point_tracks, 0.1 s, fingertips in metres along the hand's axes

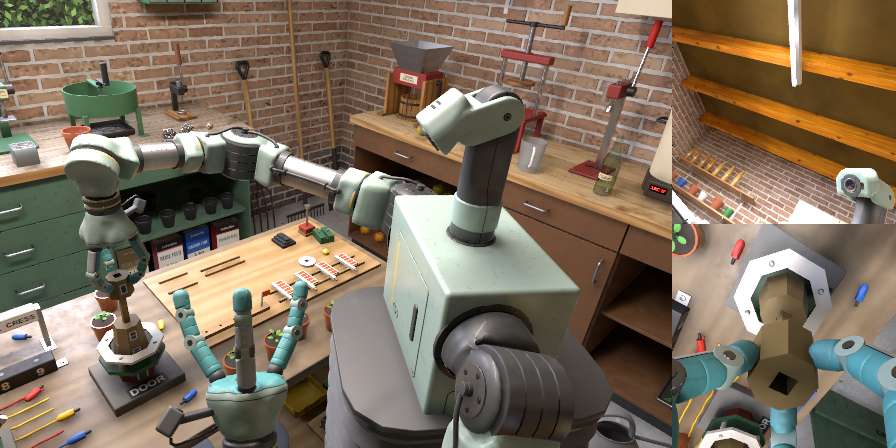R -417 103 916, -5 88 48, 68 38 -63, 36, tips 0 -26 146, 23 13 146, -23 13 146. L -106 84 544, -7 -99 9, 19 -10 -98, 142, tips 0 82 147, 71 -41 147, -71 -41 147. Base. Camera 813, 5 -88 -48
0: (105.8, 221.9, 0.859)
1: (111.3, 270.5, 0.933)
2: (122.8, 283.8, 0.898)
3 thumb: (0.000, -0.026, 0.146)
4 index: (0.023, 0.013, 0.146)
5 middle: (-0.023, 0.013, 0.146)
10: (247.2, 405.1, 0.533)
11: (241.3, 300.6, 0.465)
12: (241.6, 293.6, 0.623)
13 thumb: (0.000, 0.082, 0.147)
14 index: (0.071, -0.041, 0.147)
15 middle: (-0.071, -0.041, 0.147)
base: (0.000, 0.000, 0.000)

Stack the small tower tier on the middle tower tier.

0: (105.2, 224.8, 0.858)
1: (113.0, 274.1, 0.931)
2: (121.3, 284.2, 0.905)
3 thumb: (0.000, -0.004, 0.136)
4 index: (-0.002, -0.003, 0.132)
5 middle: (0.001, -0.004, 0.133)
10: (247.2, 405.1, 0.533)
11: (241.6, 300.5, 0.465)
12: (241.7, 293.6, 0.623)
